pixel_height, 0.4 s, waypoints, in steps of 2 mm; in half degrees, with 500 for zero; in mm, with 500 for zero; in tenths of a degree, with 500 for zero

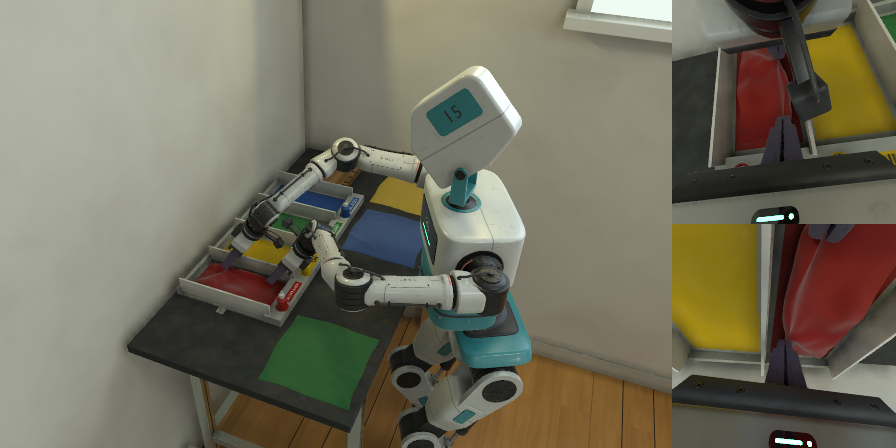R -330 1202 1393, -54 84 12, -35 -9 -93, 2. L -180 1200 1324, -56 82 16, 38 8 92, 2. Base. Camera 2058, 1 60 80, 100 -1 0

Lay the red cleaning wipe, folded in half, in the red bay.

R226263428500500500515 L272278429500500500514 B500500500
